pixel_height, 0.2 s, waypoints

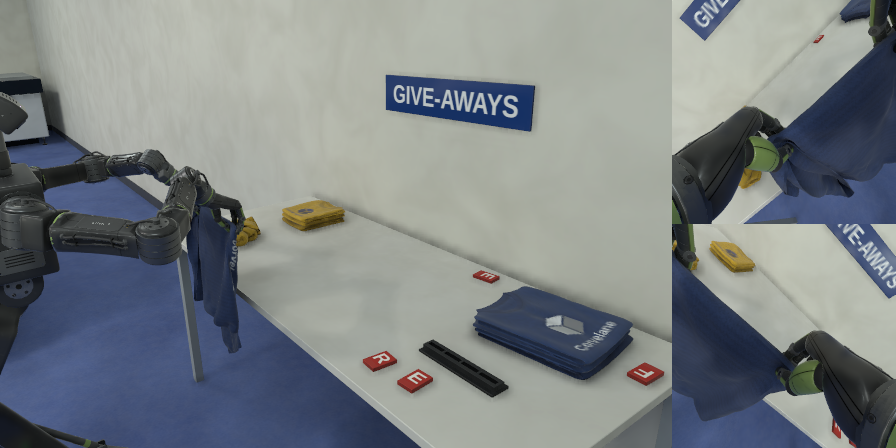R -334 556 1529, 9 99 9, 70 -13 70, 0, tips 19 48 120, 21 64 127, 3 60 125, -13 54 122, -28 55 109. L -467 558 1716, 12 99 4, -90 12 -41, 1, tips 20 -46 121, 22 -64 127, 5 -60 126, -13 -53 122, -27 -54 109. Base. Camera 828, -1 34 94, 100 3 0

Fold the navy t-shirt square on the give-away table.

R229239240498500503500t502531480i499468486m501486493r500499499l500499500 L198220237498500504499t502466478i498530487m500514493r500500500l500500500 B500500500
